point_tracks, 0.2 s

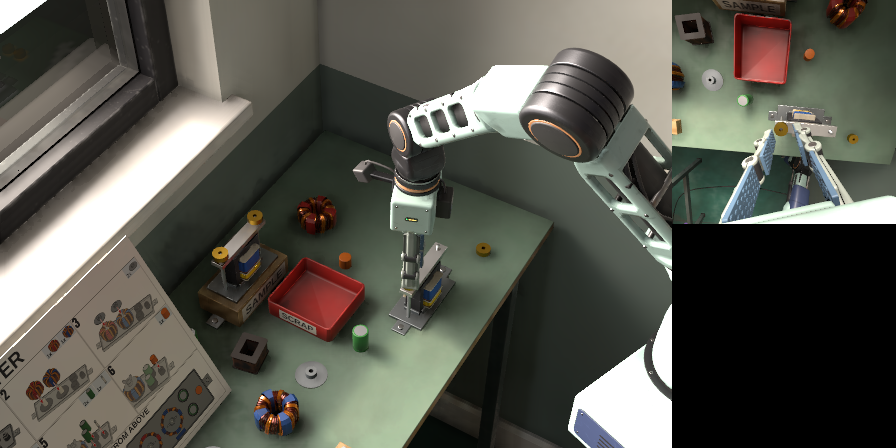R 117 64 1644, 2 69 73, 20 -72 67, 34. Camera 2120, -3 -69 -72
0: (414.7, 210.4, 1.557)
1: (409.4, 278.7, 1.626)
2: (414.7, 252.5, 1.662)

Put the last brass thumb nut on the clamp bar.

0: (424.6, 195.6, 1.557)
1: (423.1, 265.6, 1.625)
2: (419.7, 237.8, 1.664)
